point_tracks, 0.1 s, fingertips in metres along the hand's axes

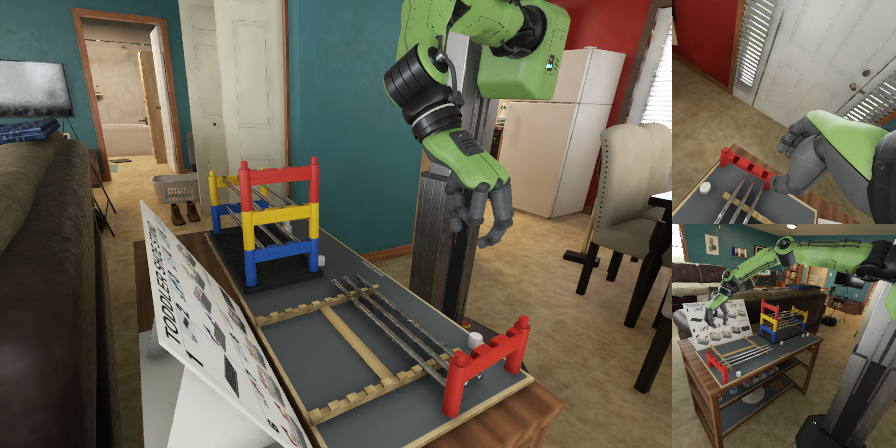R 188 8 488, 5 90 43, 54 33 -77, 35, tips 15 22 124, 24 71 125, 6 72 126, -10 40 66. Base. Camera 441, 3 -94 -34
0: (481.1, 142.3, 0.437)
1: (454.7, 222.2, 0.509)
2: (487.6, 235.8, 0.467)
3 thumb: (0.015, 0.022, 0.124)
4 index: (0.024, 0.071, 0.125)
5 middle: (0.006, 0.072, 0.126)
6 ring: (-0.010, 0.040, 0.066)
base: (0.000, 0.000, 0.000)

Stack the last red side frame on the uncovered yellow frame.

0: (481.7, 142.8, 0.437)
1: (454.8, 222.5, 0.509)
2: (488.1, 236.4, 0.467)
3 thumb: (0.015, 0.021, 0.124)
5 middle: (0.007, 0.072, 0.126)
6 ring: (-0.010, 0.040, 0.065)
base: (0.027, 0.000, 0.026)
